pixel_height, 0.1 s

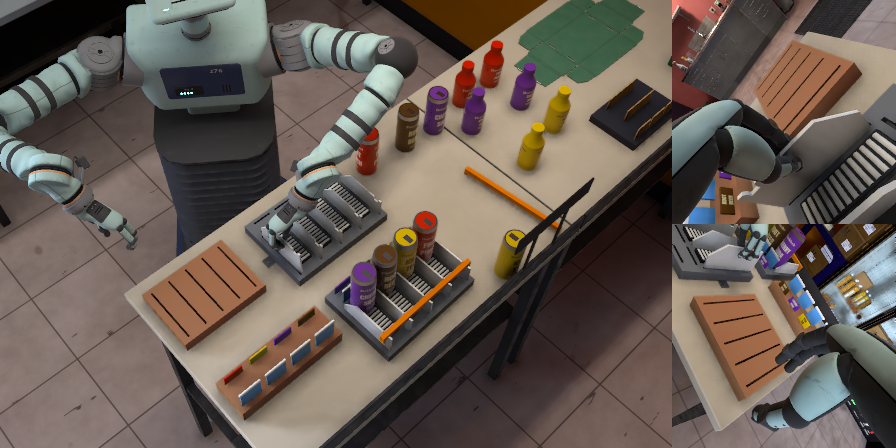R -450 1329 876, 0 100 0, 90 0 -43, 46, tips 13 10 104, 20 68 105, 5 69 105. L -118 1424 932, 0 100 -5, 77 3 64, 0, tips 13 -35 104, 18 -47 105, 4 -46 104. Base. Camera 1511, 0 82 57, 100 0 0

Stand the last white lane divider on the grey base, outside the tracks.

R118237183500500500501t500500500i500500500m500501500 L281240083503500502500t500485494i499508497m500506497 B500500500
